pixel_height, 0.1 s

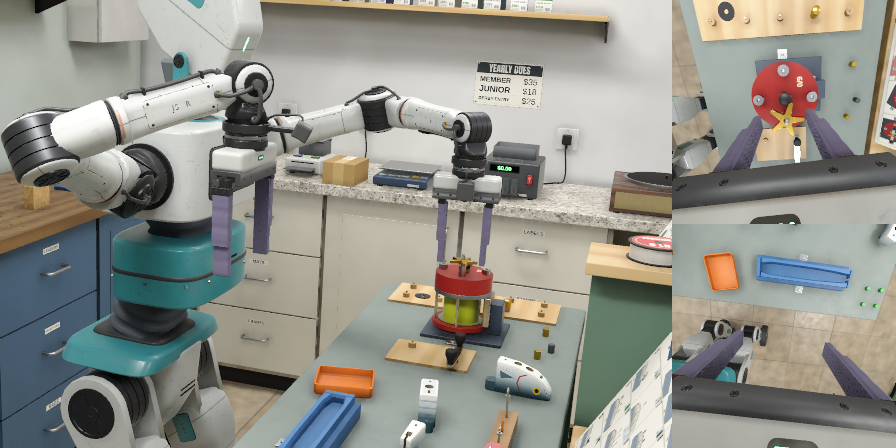R -119 383 1358, 0 100 0, -33 0 -94, 128. L 276 489 1811, 0 100 0, 97 0 -23, 71. Base. Camera 654, 1 23 97, 100 -5 0

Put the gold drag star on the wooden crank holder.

R241255271 L461256165501555501500 B500500500
